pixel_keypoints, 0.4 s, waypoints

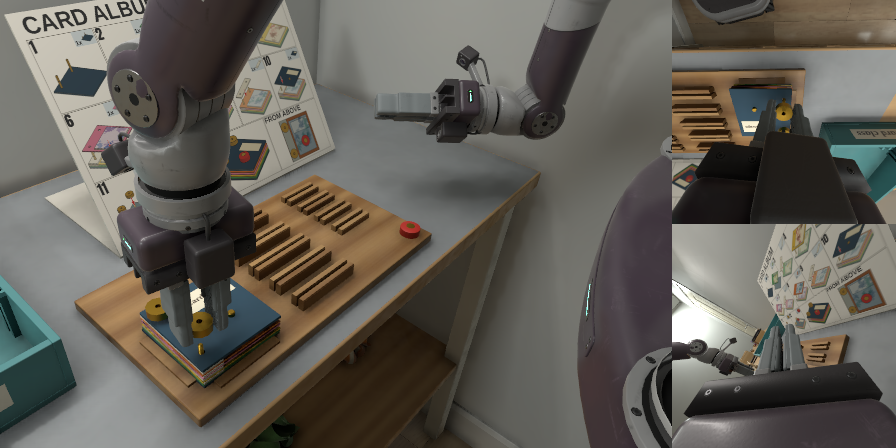R 67 -164 749, -99 -1 -11, -11 14 98, 8. L -125 87 486, -7 81 58, -78 31 -53, 24. Base. Camera 450, 7 -81 -59

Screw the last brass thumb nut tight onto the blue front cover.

R629328500548318497545330503 L353500527353663536373649510 B500500500
